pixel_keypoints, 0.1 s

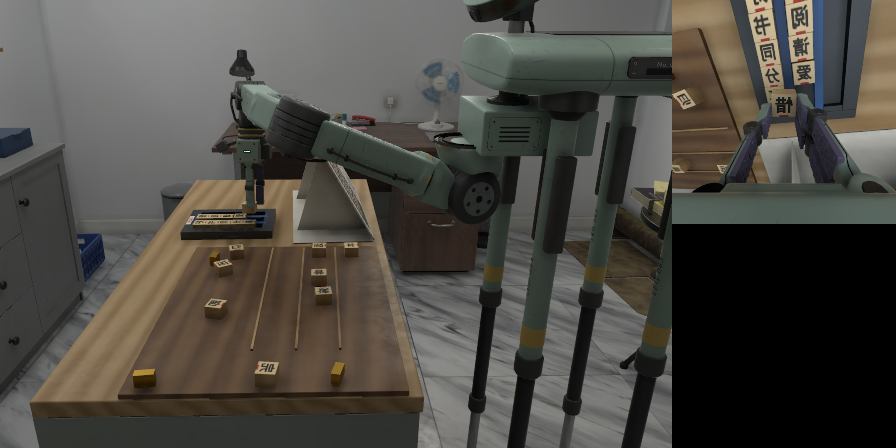R -203 -62 1372, -2 97 26, 11 -25 96, 29. Base. Camera 508, 0 -94 -35

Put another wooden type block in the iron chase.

R416389518418463520420459514 B500500500
